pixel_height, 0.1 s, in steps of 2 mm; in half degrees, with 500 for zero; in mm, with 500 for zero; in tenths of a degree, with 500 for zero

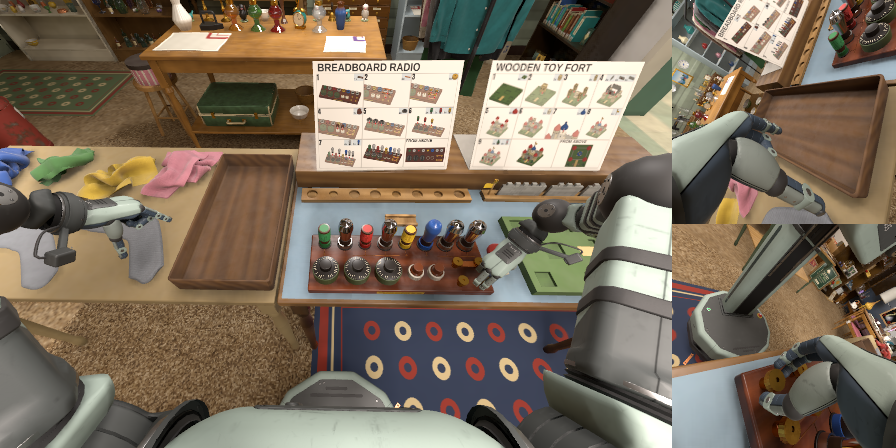R 374 586 263, 0 100 -1, -85 0 -53, 30, tips 12 17 104, 20 61 106, 5 59 105, -8 35 48. L -375 422 282, 0 100 0, -52 0 -86, 61, tips 12 11 103, 13 -89 104, 5 -36 62, -9 -34 55. Base. Camera 1397, 0 80 59, 100 0 0

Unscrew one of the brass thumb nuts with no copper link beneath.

R486278406500552500503t500499500i500502500m500502500r500498506 L145234487500500500501t500500500i500499500m500500500r500500500 B500500500
